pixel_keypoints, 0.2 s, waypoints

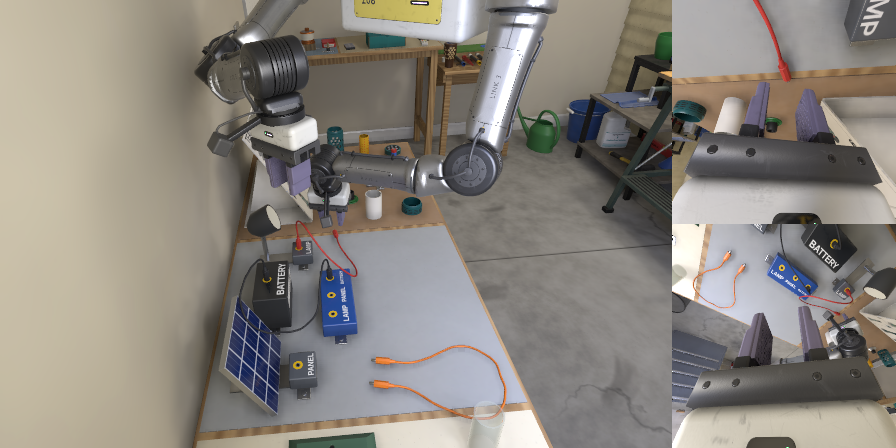R -72 -69 692, 6 82 57, -75 -34 57, 32. L -7 -18 1127, 12 66 75, -97 -9 23, 32. Base. Camera 697, -6 -82 -57

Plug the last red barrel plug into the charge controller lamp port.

R443322500 L495444507488495502508493512 B500500500
